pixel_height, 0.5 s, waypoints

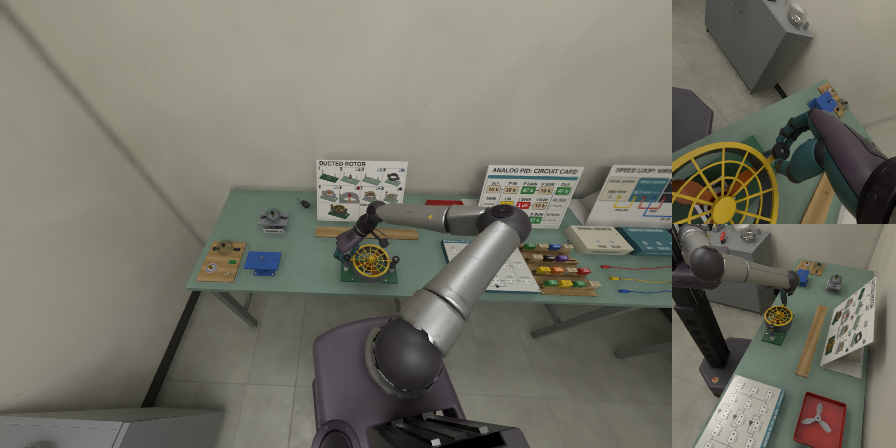R 45 783 442, 1 100 0, -92 1 -39, 21, tips 11 29 124, 24 63 125, 6 65 125, -10 43 56, -22 42 51. Base. Head -10 52. Camera 898, 0 79 61, 100 0 0

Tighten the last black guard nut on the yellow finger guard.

R346256116501536501484t512524492i498488497m499491496r500499500l501499501 B500500500 E501499
